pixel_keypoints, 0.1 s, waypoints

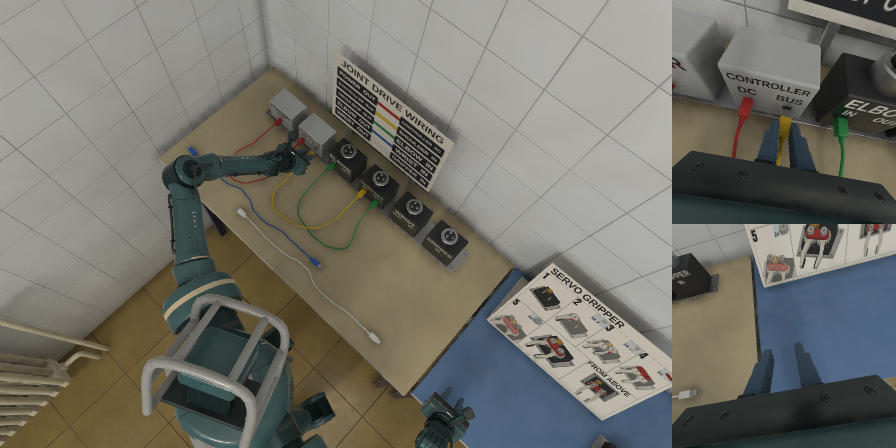R 314 461 1261, 46 -22 86, 72 65 -22, 30. L -96 -232 1596, 47 -25 84, 73 65 -21, 15. Base. Camera 2262, 3 -35 -93

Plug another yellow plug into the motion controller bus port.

R604795500609746500623766500 L453402502474396503470392500 B500500500
